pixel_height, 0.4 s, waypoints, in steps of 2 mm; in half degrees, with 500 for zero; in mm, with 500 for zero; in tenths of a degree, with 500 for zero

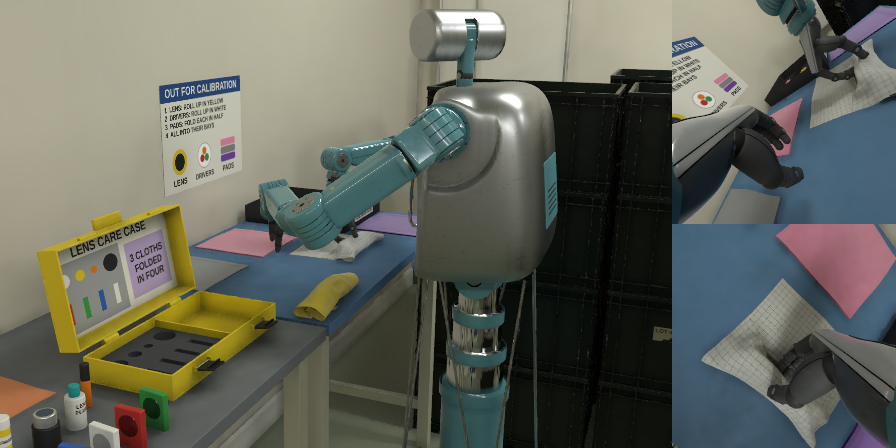R 41 604 2105, 60 76 -26, -69 65 30, 20, tips 15 28 124, 21 64 125, 4 62 124. L -151 575 1959, -4 97 26, 15 26 -96, 40, tips 15 -19 124, 21 -74 125, 4 -74 125. Base. Camera 1462, 0 26 97, 100 -1 0

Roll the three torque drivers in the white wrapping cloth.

R347237428500500499485t501511497i499494499m500498500 L276241444t500500500i500500500m500500500 B500500500
